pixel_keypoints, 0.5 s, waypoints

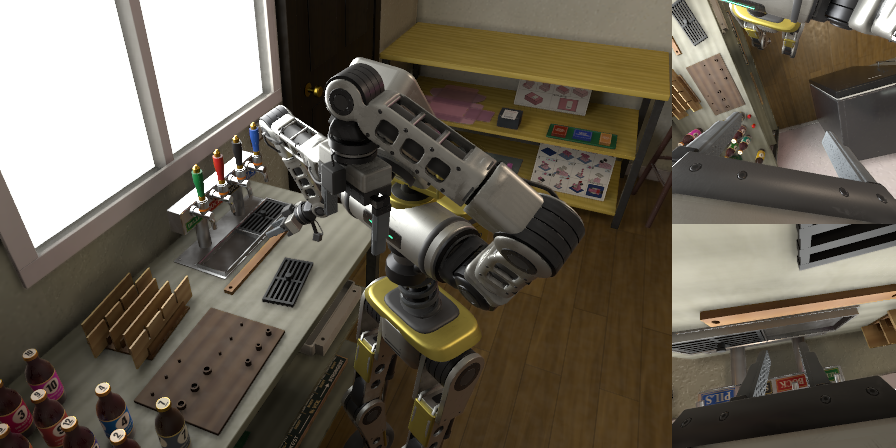R -200 18 1727, -77 36 53, -27 58 -77, 40. L 26 2 809, 1 81 59, 57 48 -67, 110. Base. Camera 1124, -1 -81 -59

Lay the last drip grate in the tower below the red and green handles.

R481532436451547431448566428 B500500500
